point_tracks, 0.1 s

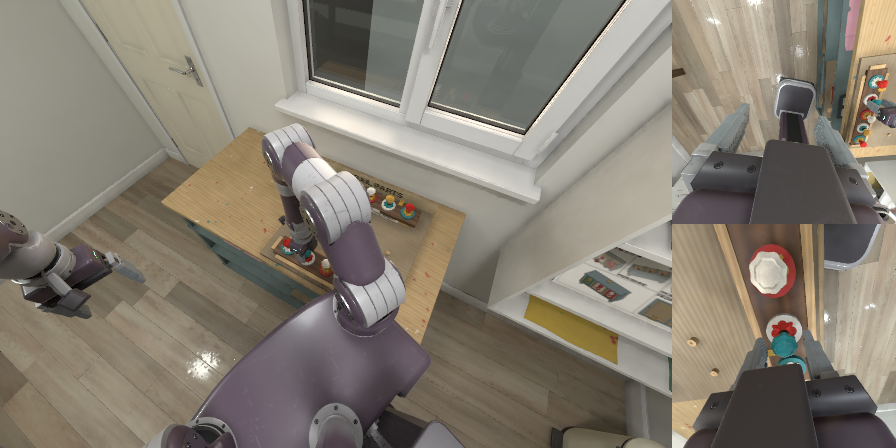R -108 104 916, 0 54 84, -49 74 -47, 52. L -451 138 508, 0 54 84, 73 -57 37, 94. Base. Head -43 57. Camera 915, 0 -54 -84
0: (301.6, 235.4, 0.815)
1: (310.5, 244.1, 0.933)
2: (299.8, 259.7, 0.900)
10: (54.7, 268.6, 0.407)
11: (139.3, 273.5, 0.529)
12: (79.1, 311.6, 0.487)
base: (0.000, 0.000, 0.000)
head: (-0.745, 1.001)

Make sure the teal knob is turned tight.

0: (301.9, 235.6, 0.816)
1: (308.5, 244.6, 0.933)
2: (302.2, 259.5, 0.901)
10: (54.8, 268.7, 0.407)
11: (139.4, 273.5, 0.529)
12: (79.2, 311.6, 0.487)
